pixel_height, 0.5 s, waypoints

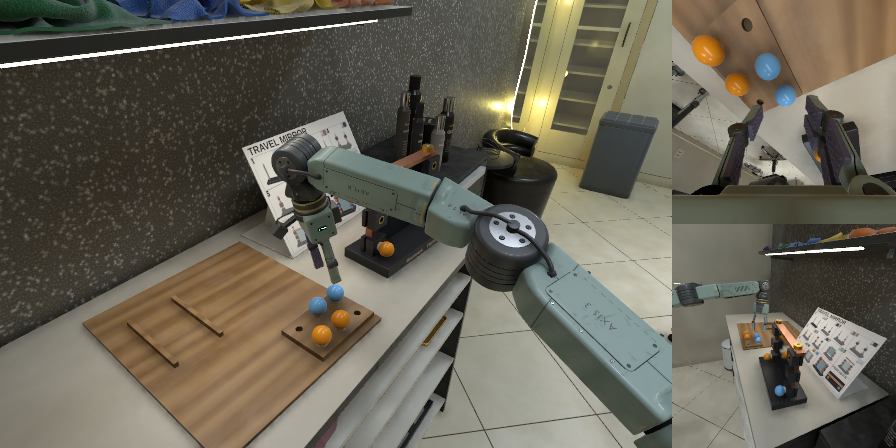R -9 509 708, 22 97 7, -37 2 93, 54. Base. Camera 625, 1 50 87, 100 -1 0

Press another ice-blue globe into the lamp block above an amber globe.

R327272097502502498500 B500500500
